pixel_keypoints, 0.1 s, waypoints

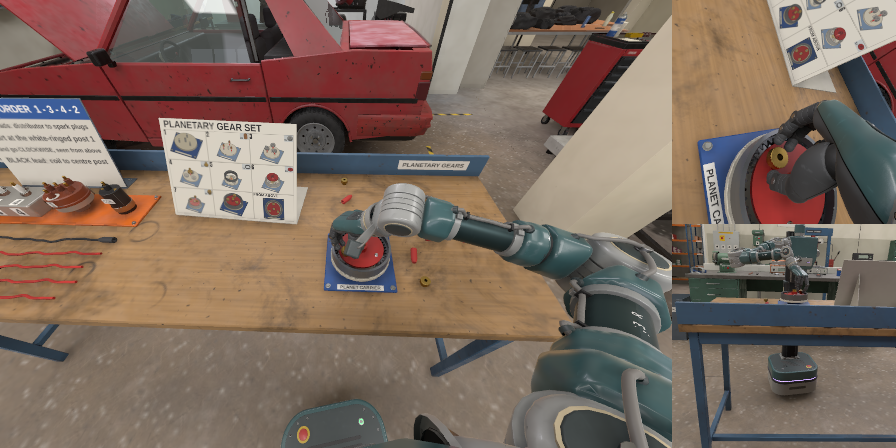R 27 63 564, 1 67 74, -72 -51 47, 30, tips 14 24 124, 24 69 125, 6 69 125, -10 41 60, -21 39 54. Base. Head -9 48. Camera 1390, 0 -67 -74

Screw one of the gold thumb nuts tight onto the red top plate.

R512485499521538514498532485t501500500i500501500m500502500r500500502l500500505 B500500500
